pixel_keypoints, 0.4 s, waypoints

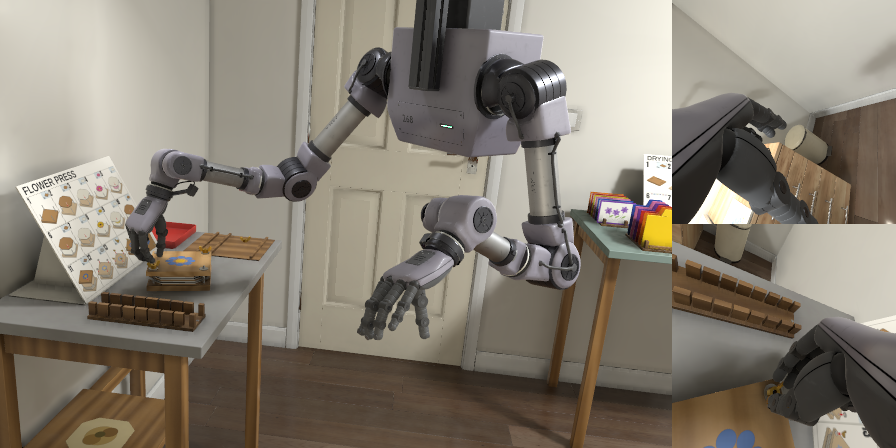R -440 75 1502, 5 89 45, -55 40 -73, 14, tips 15 32 125, 22 61 126, 5 61 125, -11 40 66, -27 37 60. L 96 169 982, -15 99 -1, 83 13 55, 96, tips 15 12 123, 26 -105 124, 5 -106 125, -16 -106 122, -40 -102 103. Base. Camera 606, 6 -96 -28

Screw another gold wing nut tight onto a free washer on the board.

R319478501320539501320548503t500500500i500499500m500500500r500500500l500500500 L570545500 B500500500
